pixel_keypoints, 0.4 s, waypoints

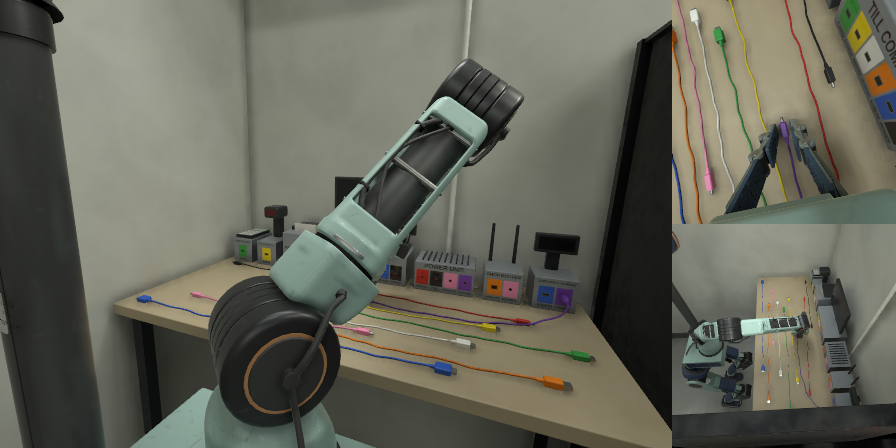R 78 171 853, -36 87 33, 43 -16 89, 22. Base. Camera 363, 2 -98 -19

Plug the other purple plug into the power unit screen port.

R547546504525609504531600504 B500500500
